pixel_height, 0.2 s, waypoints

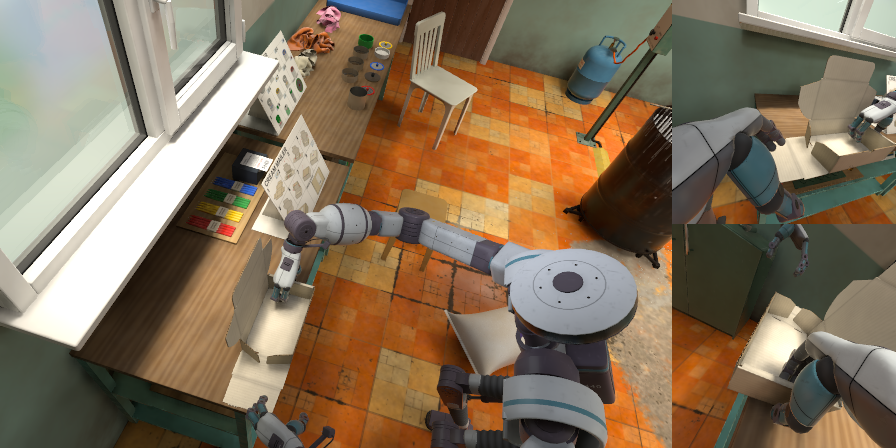R 4 1294 754, 1 100 4, -40 4 -92, 38, tips 21 25 153, 29 83 154, 6 84 154. L 18 1207 339, 14 76 64, 96 5 -27, 93, tips 21 -1 153, 30 -114 155, 5 -114 154. Base. Camera 1328, 10 77 63, 99 -13 0

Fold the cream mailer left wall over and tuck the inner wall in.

R286290034500499500517t500492501i501511501m500510501 L282410121500500500501t500500500i500500500m500500500 B500500500
